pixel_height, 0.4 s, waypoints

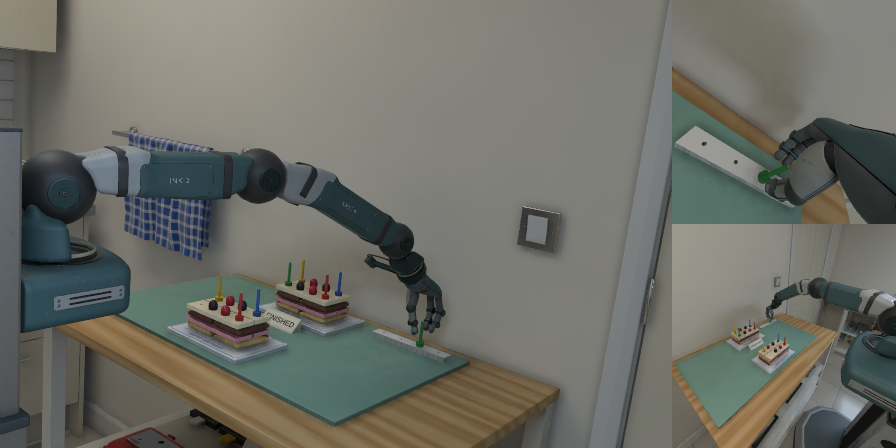R 243 505 1489, 4 100 -4, 80 0 61, 27, tips 15 26 124, 24 68 125, 6 68 125. Base. Camera 572, 2 19 98, 100 -10 0

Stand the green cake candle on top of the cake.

R419339037500500500501t500499500 B500500500
